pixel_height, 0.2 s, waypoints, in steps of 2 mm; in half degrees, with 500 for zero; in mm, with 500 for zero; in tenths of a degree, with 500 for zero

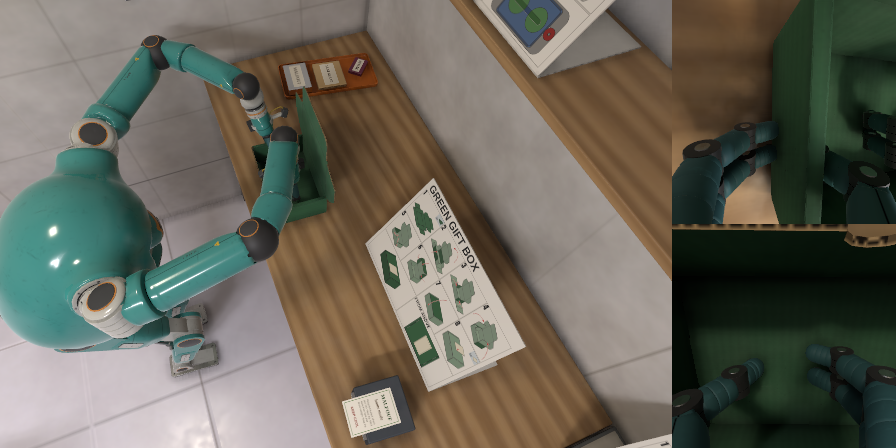R -102 1111 708, 1 100 0, -38 0 93, 36, tips 0 -26 144, 12 27 145, -12 28 145. L -156 1098 839, 26 94 -22, 28 -29 -92, 6, tips 0 11 142, 12 -12 145, -12 -12 145. Base. Camera 1979, 3 88 47, 100 -3 0

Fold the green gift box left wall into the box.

R291193427498500500508t500495501i500504502m500503502 L275150445492500497495t500486494i500516492m500518492 B500500500
